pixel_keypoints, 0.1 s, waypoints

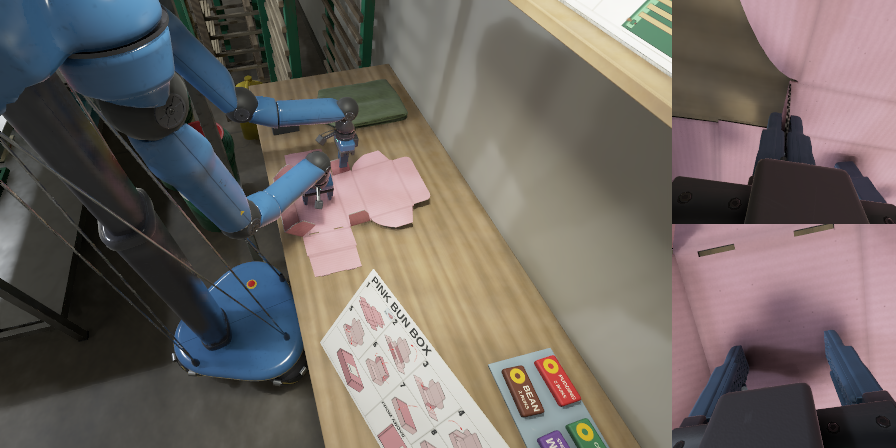R -65 -91 1249, -5 37 93, 97 -21 14, 74. L 24 -220 1293, -4 60 80, 26 78 -58, 7. Base. Camera 970, -1 -59 -81

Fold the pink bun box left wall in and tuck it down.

R481438506465467505495459505 L497369492503409497502405492 B500500500
